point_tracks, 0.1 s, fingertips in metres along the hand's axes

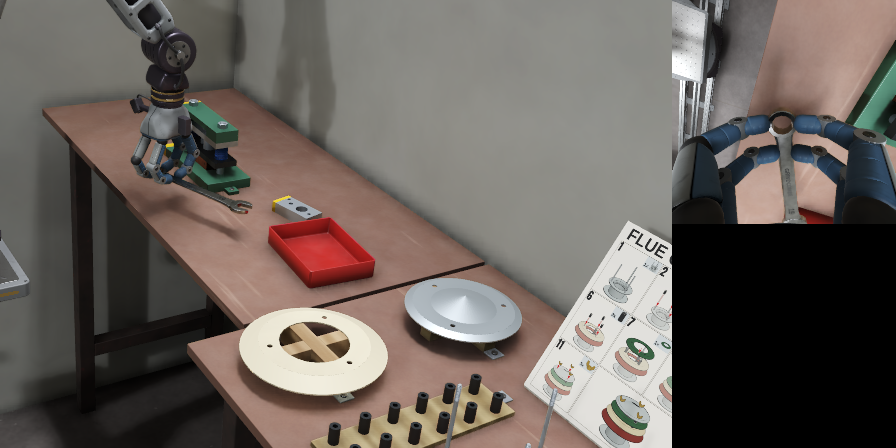R -319 -85 1717, -10 89 45, 57 -31 76, 21, tips 19 -20 130, 18 17 129, -18 15 131, -18 -13 131. Camera 1650, 10 -89 -45
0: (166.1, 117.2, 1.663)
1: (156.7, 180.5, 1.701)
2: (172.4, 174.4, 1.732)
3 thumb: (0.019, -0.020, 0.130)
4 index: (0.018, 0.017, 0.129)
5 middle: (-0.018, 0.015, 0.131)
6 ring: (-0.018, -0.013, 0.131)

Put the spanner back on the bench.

0: (167.8, 125.1, 1.665)
1: (160.7, 186.4, 1.711)
2: (172.8, 183.5, 1.727)
3 thumb: (0.018, 0.001, 0.115)
4 index: (0.018, -0.011, 0.107)
5 middle: (-0.018, -0.012, 0.110)
6 ring: (-0.018, 0.011, 0.116)
